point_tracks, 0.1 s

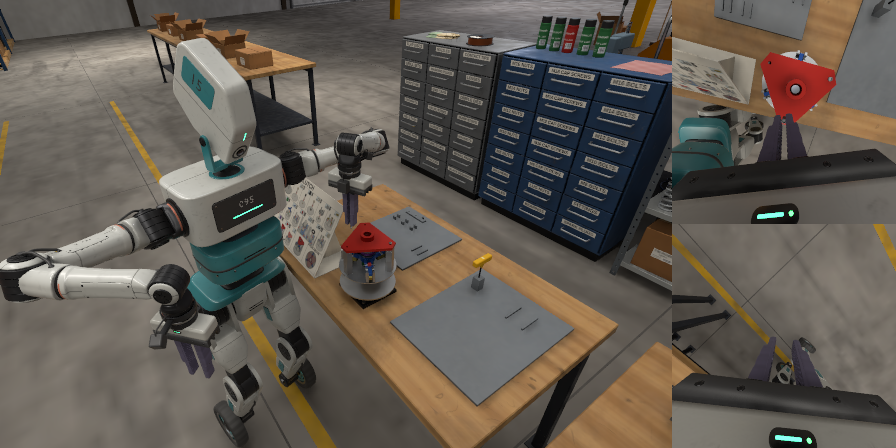R -307 330 901, 4 83 56, -96 -11 25, 30. L 48 -11 1260, 4 83 56, 82 29 -49, 9. Base. Camera 1789, -5 -83 -56
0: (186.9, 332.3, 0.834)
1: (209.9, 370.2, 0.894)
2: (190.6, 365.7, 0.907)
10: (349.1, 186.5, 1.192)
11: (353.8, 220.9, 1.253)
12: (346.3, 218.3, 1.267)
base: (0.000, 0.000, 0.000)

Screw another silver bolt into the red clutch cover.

0: (186.8, 332.4, 0.834)
1: (209.9, 370.3, 0.894)
2: (190.6, 365.8, 0.907)
10: (347.3, 189.2, 1.187)
11: (351.1, 223.2, 1.249)
12: (345.6, 221.5, 1.259)
